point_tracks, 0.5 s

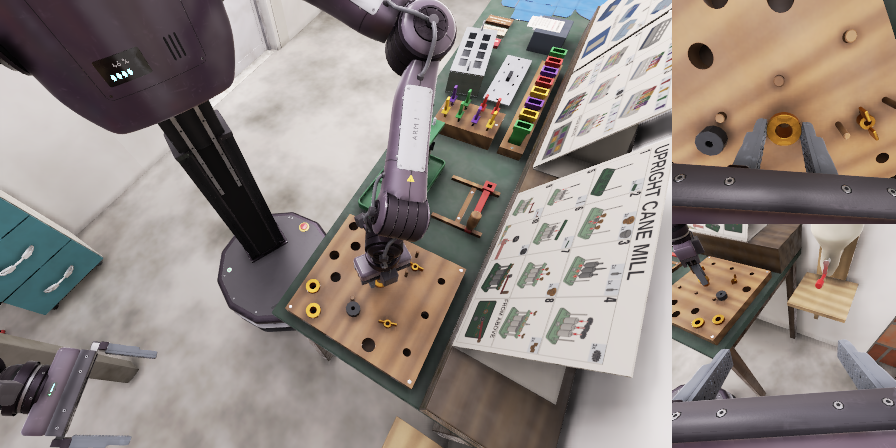R -321 274 517, 87 29 41, -5 86 -50, 110. L 105 129 757, 9 51 86, 93 -35 11, 35. Base. Camera 766, -9 -51 -86
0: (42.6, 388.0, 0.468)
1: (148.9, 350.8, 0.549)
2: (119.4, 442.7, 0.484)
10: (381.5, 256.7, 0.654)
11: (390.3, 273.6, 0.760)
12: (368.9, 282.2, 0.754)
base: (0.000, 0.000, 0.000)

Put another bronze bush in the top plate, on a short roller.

0: (42.5, 387.8, 0.468)
1: (148.8, 350.7, 0.549)
2: (119.3, 442.5, 0.484)
10: (392.2, 225.7, 0.622)
11: (397.9, 248.8, 0.727)
12: (379.9, 255.7, 0.723)
